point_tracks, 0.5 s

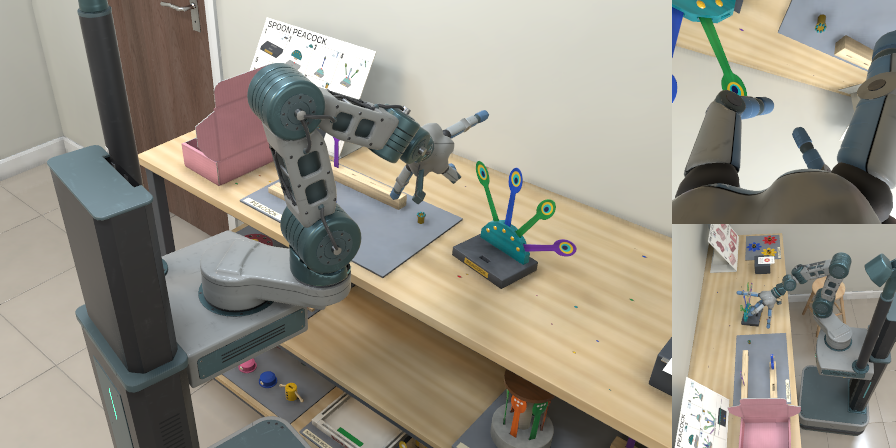R 221 -143 1555, 38 4 93, -59 -76 27, 43, tips 0 -31 157, 124 0 138, 0 31 157, -124 0 138. Base. Camera 973, -1 -83 -56
0: (424.0, 148.2, 1.444)
1: (448.4, 166.7, 1.546)
2: (429.6, 144.8, 1.563)
3: (0.000, -0.031, 0.157)
4: (0.124, 0.000, 0.138)
5: (0.000, 0.031, 0.157)
6: (-0.124, 0.000, 0.138)
base: (0.000, 0.000, 0.000)

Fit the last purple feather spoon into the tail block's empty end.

0: (376.4, 117.6, 1.519)
1: (406.4, 139.6, 1.614)
2: (386.5, 122.6, 1.639)
3: (0.000, -0.032, 0.157)
